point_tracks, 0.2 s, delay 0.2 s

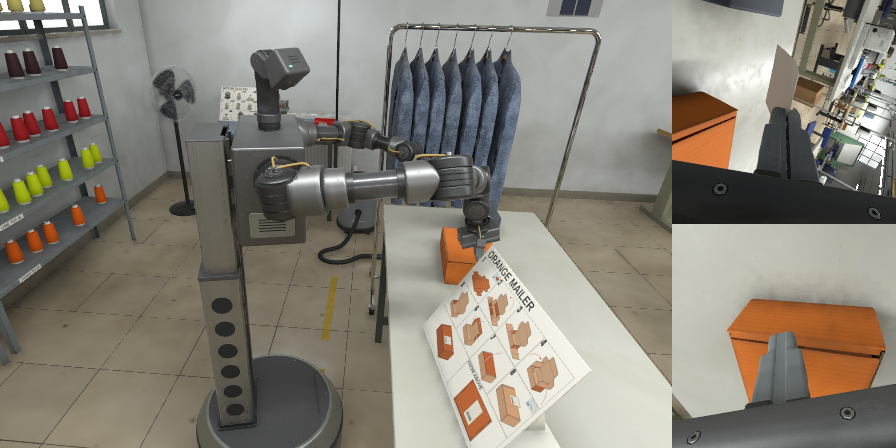R 442 106 1288, 24 78 58, -97 23 9, 0. L 494 -105 1560, 85 51 14, 51 -74 -44, 0. Base. Camera 795, 2 -89 -45
0: (476.9, 227.3, 1.218)
1: (481.7, 256.5, 1.287)
2: (475.3, 258.0, 1.289)
10: (441.2, 178.0, 1.543)
11: (469.2, 192.8, 1.556)
12: (465.6, 196.9, 1.565)
base: (0.000, 0.000, 0.000)

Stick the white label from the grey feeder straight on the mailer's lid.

0: (483.5, 226.5, 1.224)
1: (487.0, 251.5, 1.306)
2: (482.9, 255.3, 1.300)
10: (438.7, 189.0, 1.467)
11: (468.2, 204.7, 1.477)
12: (464.5, 209.0, 1.486)
